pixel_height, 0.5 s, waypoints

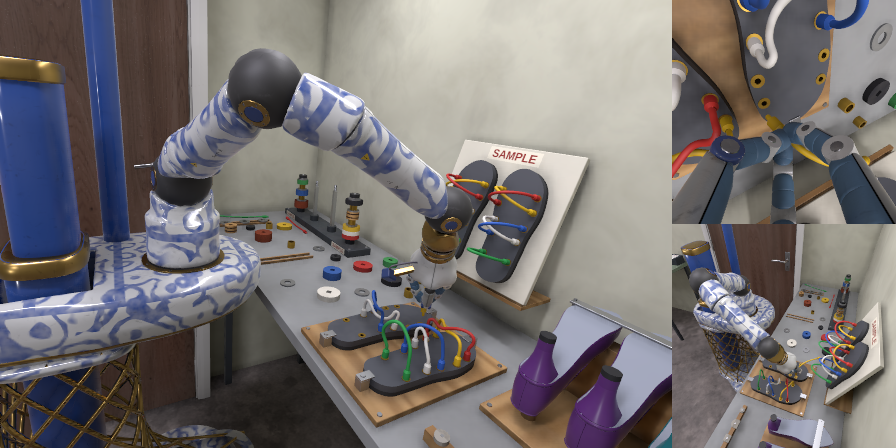R 218 356 689, 11 88 47, 21 -48 85, 0, tips 0 -1 144, 7 3 148, -7 3 148. Base. Camera 451, 3 29 96, 100 -9 0

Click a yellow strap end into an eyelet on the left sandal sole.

R424298094500500499557t500529476i457477451m542477451 B500501500
